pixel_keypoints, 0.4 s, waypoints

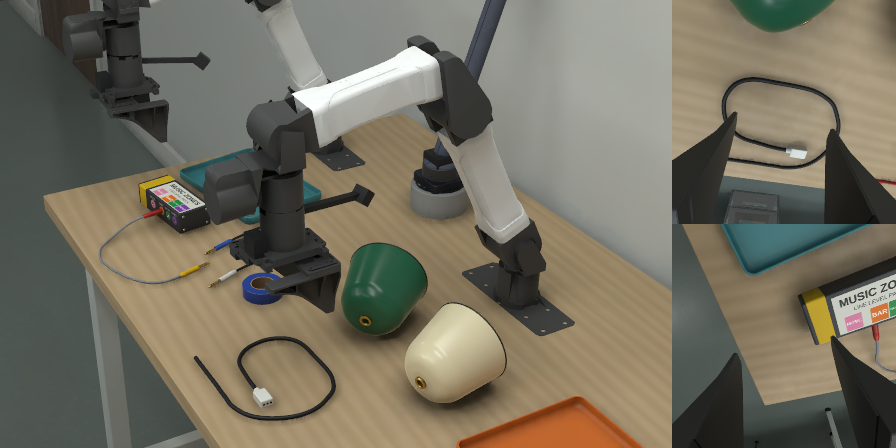R -312 -166 1938, 0 89 45, 46 40 -79, 75. L -28 90 1499, 2 88 48, 50 41 -76, 75. Camera 926, 0 -87 -49

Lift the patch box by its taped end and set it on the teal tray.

R315257499312343500328371499 L474479505494619507461574504
